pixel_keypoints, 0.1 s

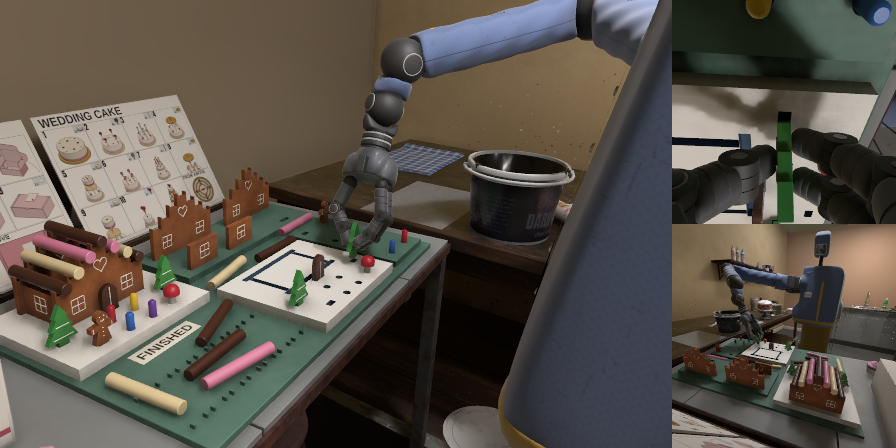R 37 25 1123, -22 97 -8, 88 17 -44, 6, tips 0 -15 177, 15 13 178, -15 15 178. Camera 503, 4 -93 -36

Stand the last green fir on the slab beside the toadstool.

R531430500514517500523519502t500503499i500497499m500498499
